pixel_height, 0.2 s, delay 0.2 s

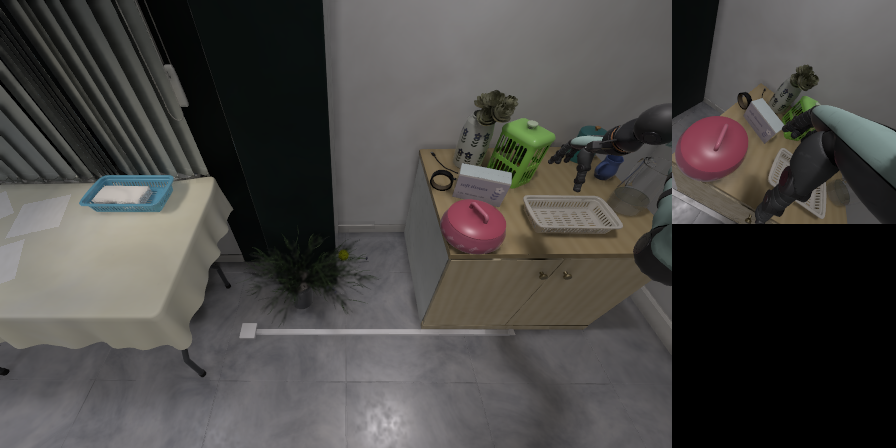R 603 527 644, 0 100 0, 1 0 100, 96, tips 15 -12 123, 26 105 124, 5 106 125, -16 106 122, -40 102 103. Base. Camera 895, -2 74 67, 100 3 0

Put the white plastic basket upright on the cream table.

R575173354506497492495t500507501i499493501m500492500r501492500l501495503 B500500500
